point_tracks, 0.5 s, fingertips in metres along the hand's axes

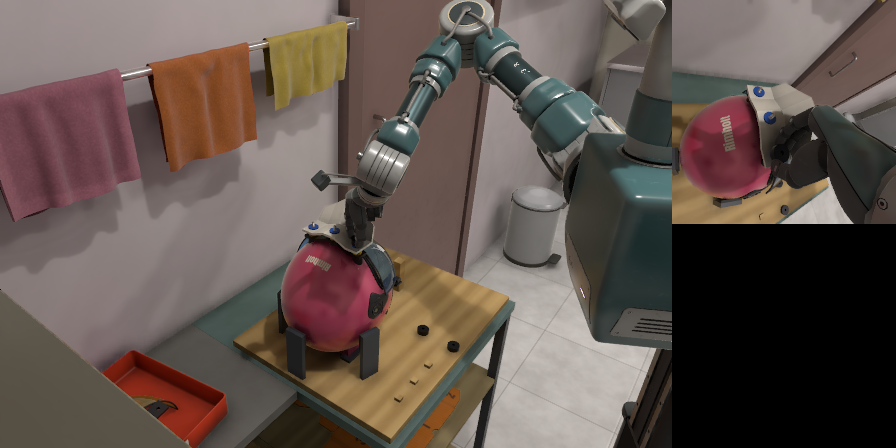R 42 26 1074, -1 87 49, -17 -49 86, 20, tips 15 30 124, 23 64 125, 6 66 125, -10 43 56, -22 42 51. Base. Camera 1639, 0 -87 -50
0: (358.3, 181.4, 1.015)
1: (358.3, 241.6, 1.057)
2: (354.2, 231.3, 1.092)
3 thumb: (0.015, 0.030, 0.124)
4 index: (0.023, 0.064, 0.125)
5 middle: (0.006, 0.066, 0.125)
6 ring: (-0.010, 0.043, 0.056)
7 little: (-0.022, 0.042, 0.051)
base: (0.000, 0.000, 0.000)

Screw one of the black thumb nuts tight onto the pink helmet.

0: (357.5, 179.5, 1.013)
1: (358.2, 240.1, 1.054)
2: (353.4, 229.4, 1.090)
3 thumb: (0.015, 0.028, 0.124)
4 index: (0.023, 0.066, 0.125)
5 middle: (0.006, 0.067, 0.125)
7 little: (-0.021, 0.042, 0.051)
